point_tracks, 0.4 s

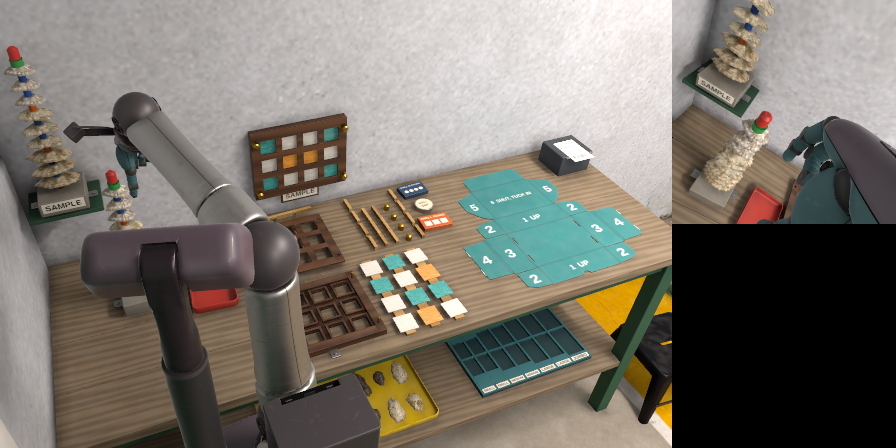R -410 -90 1208, -12 77 63, -37 -62 69, 42, tips 15 8 125, 15 86 125, 6 44 74, -9 40 66, -21 39 59. Base. Camera 1152, 1 -77 -64
0: (123.5, 125.8, 1.133)
1: (131.8, 187.0, 1.187)
2: (127.7, 169.3, 1.230)
3: (0.015, 0.008, 0.125)
4: (0.015, 0.086, 0.125)
5: (0.006, 0.044, 0.074)
6: (-0.009, 0.040, 0.066)
7: (-0.021, 0.039, 0.059)
base: (0.000, 0.000, 0.000)

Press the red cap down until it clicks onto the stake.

done
